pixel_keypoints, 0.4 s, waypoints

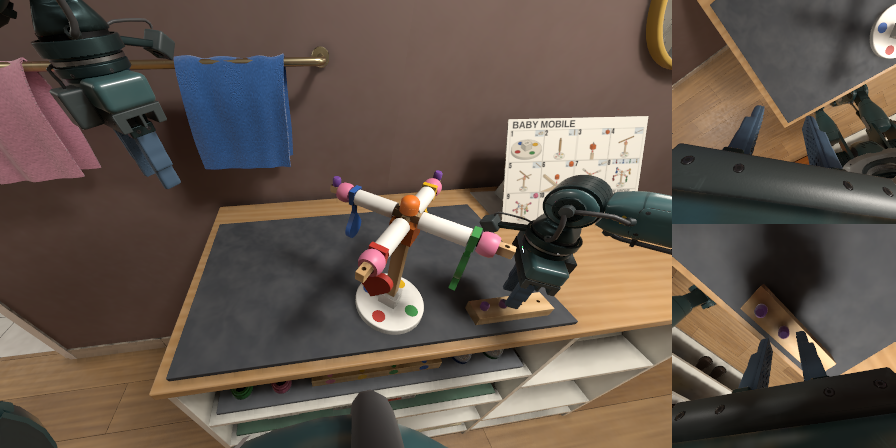R 334 132 484, 0 78 62, 38 -57 72, 30. L -244 -72 351, 5 73 68, 80 38 -46, 48. Base. Head 7 39. Camera 1324, 0 -78 -63

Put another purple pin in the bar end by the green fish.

R698551541670631537666600534 L263272500335432498311411499 B500500500 E499500
